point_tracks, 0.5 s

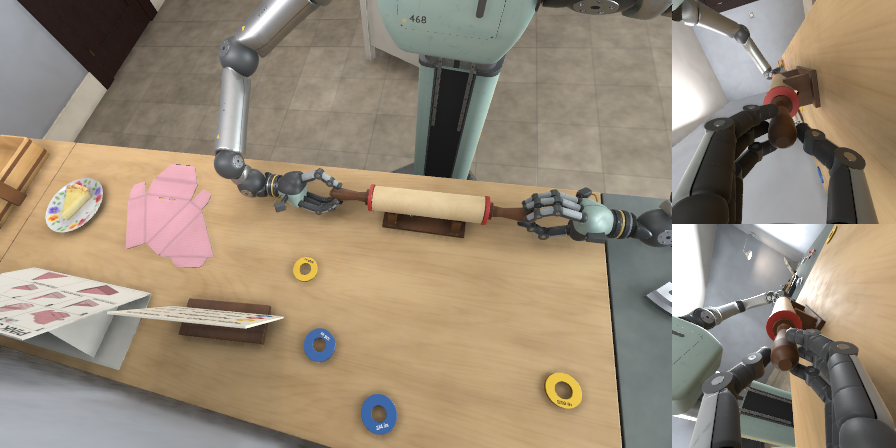R -1 -77 852, 96 14 -24, 3 81 58, 27, tips 0 -22 145, 23 11 145, 0 23 147, -23 13 145. L 422 -17 744, -95 -11 28, 13 69 71, 28, tips 0 22 145, 23 -15 145, 0 -24 147, -23 -13 145. Base. Camera 806, -17 -42 -89
0: (290.0, 186.9, 0.881)
1: (334.3, 184.0, 0.839)
2: (334.8, 200.3, 0.866)
3: (0.000, -0.022, 0.145)
4: (0.023, 0.011, 0.145)
5: (0.000, 0.023, 0.147)
6: (-0.023, 0.013, 0.145)
10: (592.1, 221.1, 0.710)
11: (525.2, 222.7, 0.761)
12: (531.2, 207.1, 0.727)
13: (0.000, 0.022, 0.145)
14: (0.023, -0.015, 0.145)
15: (0.000, -0.024, 0.147)
16: (-0.023, -0.013, 0.145)
base: (0.000, 0.000, 0.000)

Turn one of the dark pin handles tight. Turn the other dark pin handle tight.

0: (290.3, 187.2, 0.881)
1: (336.6, 181.5, 0.854)
2: (333.2, 203.4, 0.851)
3: (0.000, -0.027, 0.144)
4: (0.023, 0.017, 0.145)
5: (0.000, 0.029, 0.146)
6: (-0.023, 0.019, 0.145)
10: (592.0, 221.2, 0.710)
11: (524.7, 216.1, 0.772)
12: (531.5, 213.8, 0.717)
13: (0.000, 0.028, 0.144)
14: (0.023, -0.022, 0.145)
15: (0.000, -0.029, 0.146)
16: (-0.023, -0.019, 0.145)
